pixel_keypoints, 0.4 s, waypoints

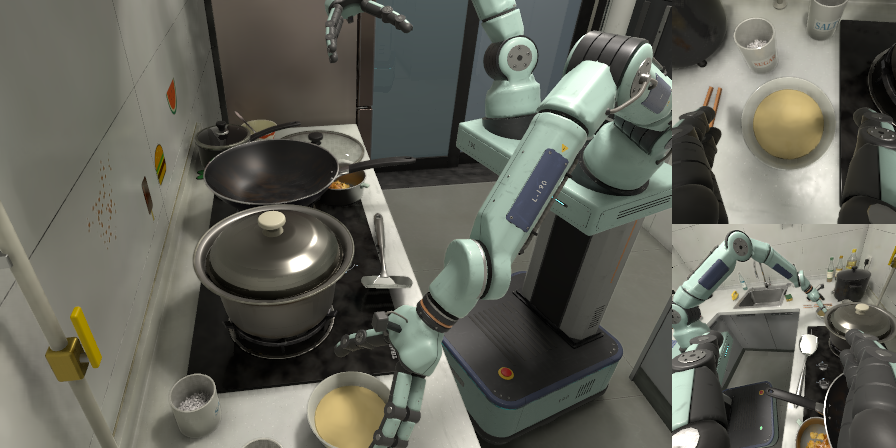R 74 -427 1132, 34 81 -47, -94 34 -8, 152, tips 0 -92 177, 15 90 178, -15 90 178. L 41 276 789, -57 76 31, -30 -55 78, 152, tips 0 101 171, 15 -98 174, -15 -98 174. Camera 770, -1 -82 -58

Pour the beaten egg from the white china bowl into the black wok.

R513175500 L560702522501715519534846522t500494504i500504503m500504503
